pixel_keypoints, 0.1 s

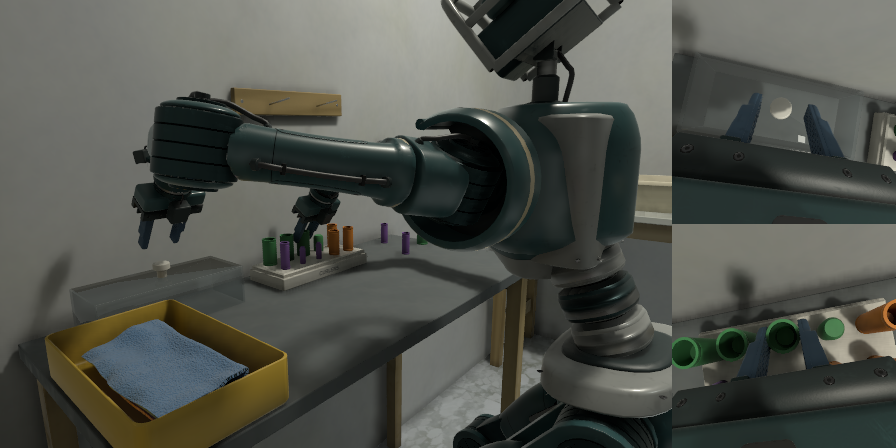R -84 29 1149, -40 73 55, 67 -18 72, 32. L -332 27 853, -40 74 55, 68 -16 71, 50. Base. Camera 345, -2 -98 -20

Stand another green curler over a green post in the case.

R484462500456520495475511505 B500500500
